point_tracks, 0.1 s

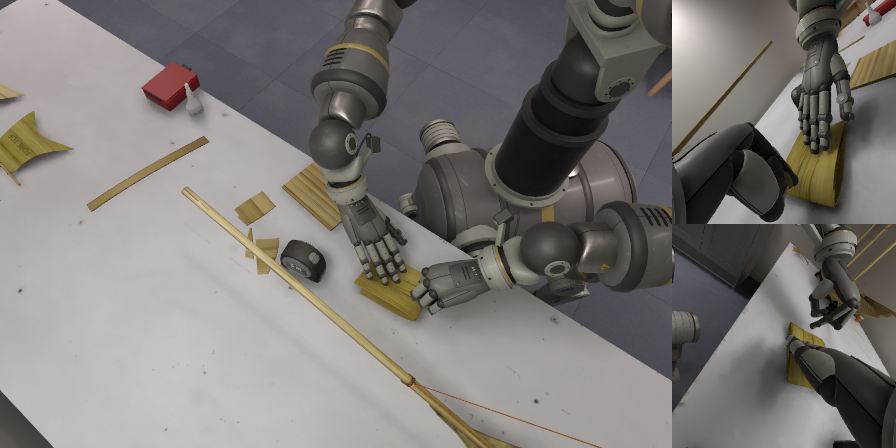R 55 29 800, -4 46 89, 58 74 -35, 27, tips 47 87 62, 22 122 79, 4 130 85, -15 122 82, -33 103 71. L 135 110 718, -31 51 80, 93 1 36, 0, tips 18 -37 67, 16 -31 100, 5 -36 62, -8 -33 55, -18 -32 50. Camera 1466, 1 -49 -87
0: (374.1, 205.9, 0.694)
1: (358.3, 229.8, 0.808)
2: (374.2, 249.7, 0.792)
3: (0.047, 0.087, 0.062)
4: (0.022, 0.122, 0.079)
5: (0.004, 0.130, 0.085)
6: (-0.015, 0.122, 0.082)
7: (-0.033, 0.103, 0.071)
10: (461.8, 259.3, 0.621)
11: (426.3, 292.8, 0.721)
12: (415.3, 293.4, 0.714)
13: (0.018, -0.037, 0.067)
14: (0.016, -0.031, 0.100)
15: (0.005, -0.036, 0.062)
16: (-0.008, -0.033, 0.055)
17: (-0.018, -0.032, 0.050)

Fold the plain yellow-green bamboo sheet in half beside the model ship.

0: (374.5, 207.1, 0.695)
1: (358.2, 229.8, 0.811)
2: (374.3, 250.1, 0.794)
4: (0.022, 0.122, 0.080)
5: (0.004, 0.130, 0.081)
6: (-0.014, 0.121, 0.082)
10: (470.7, 269.8, 0.612)
11: (435.3, 301.7, 0.713)
12: (424.0, 302.4, 0.707)
13: (0.018, -0.038, 0.068)
14: (0.015, -0.035, 0.102)
